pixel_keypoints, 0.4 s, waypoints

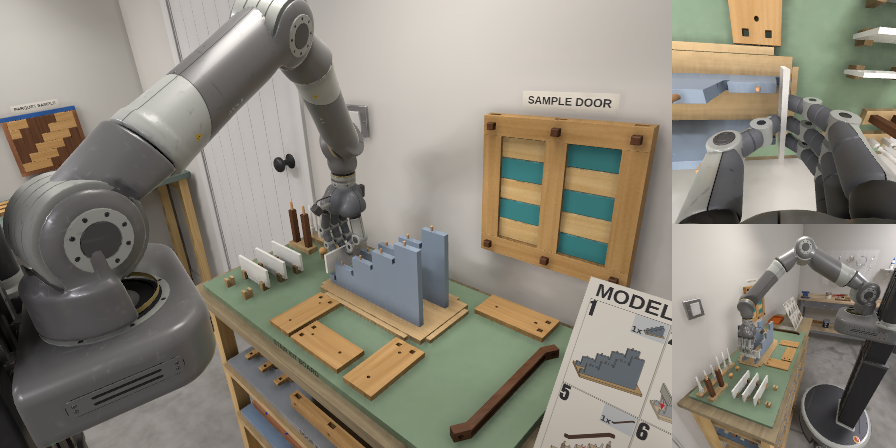R 25 56 1168, 4 88 48, -66 -34 67, 1, tips 0 -14 175, 30 9 178, 0 9 178, -30 9 178. Base. Camera 647, -11 -91 -41

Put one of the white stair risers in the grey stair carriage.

R509473502512537504509534500t500527485i500486493m500486493r500486493 B500500500
